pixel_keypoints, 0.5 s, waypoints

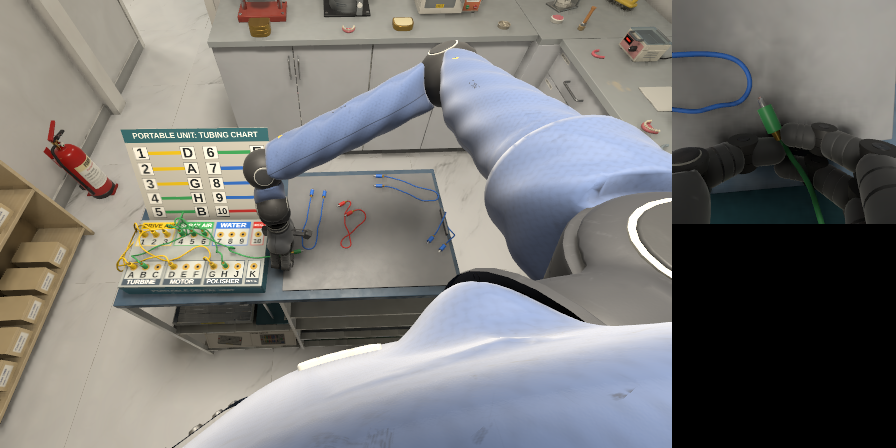R -148 97 976, 1 53 85, -15 84 -52, 0, tips 0 -10 158, 15 6 160, -15 2 158. Base. Head -25 58. Camera 900, 0 -52 -85

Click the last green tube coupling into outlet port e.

R445518502452541502450550502t500501498i500498498m500502500 B500500500 E501500
